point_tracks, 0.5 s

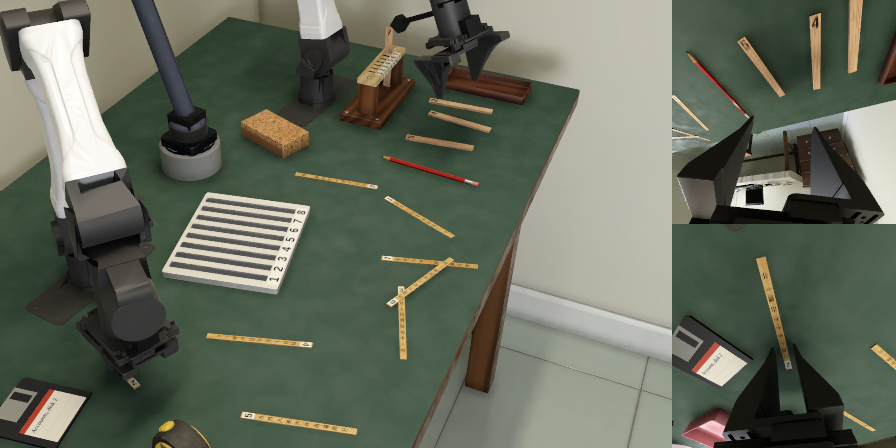R -273 166 1100, 0 80 60, 75 -40 53, 24. L 203 -238 1486, 32 88 36, 81 -45 37, 75. Camera 1626, 1 -79 -61
0: (102.0, 282.6, 1.029)
1: (101.5, 364.1, 1.089)
2: (132.2, 347.5, 1.112)
10: (434.9, 13.7, 1.443)
11: (476.1, 71.1, 1.504)
12: (433.3, 93.1, 1.468)

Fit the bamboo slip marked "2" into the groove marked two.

0: (102.8, 290.1, 1.032)
1: (103.4, 371.8, 1.091)
2: (134.0, 354.9, 1.114)
